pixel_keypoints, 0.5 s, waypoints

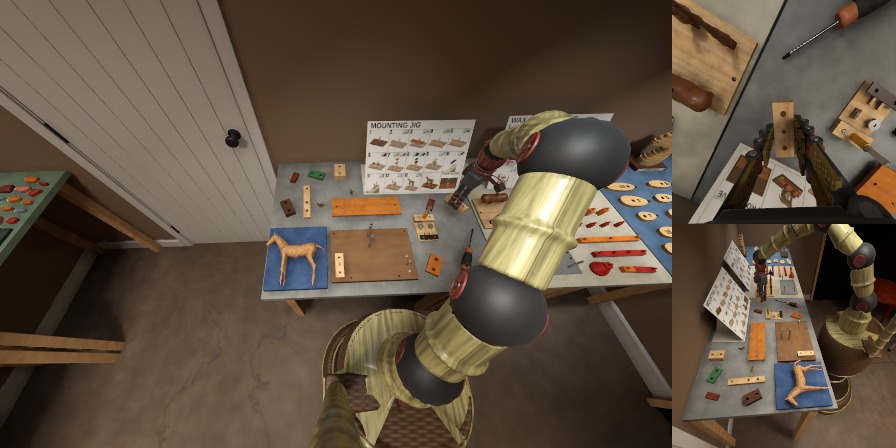R 495 -93 909, 0 51 86, -82 49 -29, 29. Base. Head 0 58. Camera 799, 0 -52 -85

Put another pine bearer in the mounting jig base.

R633440386621470396613476402 B500501500
